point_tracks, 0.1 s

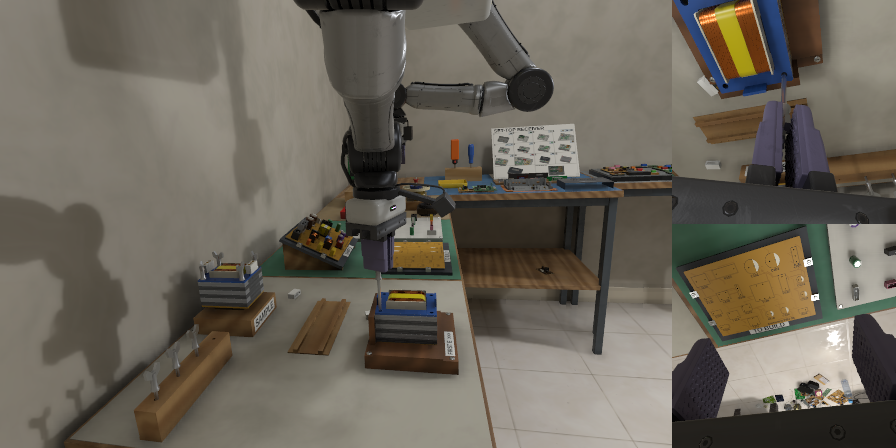R 162 -170 1118, 7 97 25, 30 -26 92, 94. L 66 57 635, 5 96 26, -57 24 -78, 7. Base. Camera 379, -7 -97 -25
0: (392.8, 115.7, 1.088)
1: (390.4, 163.5, 1.066)
2: (397.5, 158.6, 1.170)
10: (375.1, 183.4, 0.604)
11: (372.9, 262.6, 0.624)
12: (381.5, 257.2, 0.645)
base: (0.000, 0.000, 0.000)

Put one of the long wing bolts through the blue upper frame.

0: (392.8, 115.6, 1.088)
1: (390.3, 163.4, 1.066)
2: (397.5, 158.5, 1.170)
10: (374.8, 186.5, 0.605)
11: (373.7, 264.8, 0.627)
12: (380.2, 260.7, 0.643)
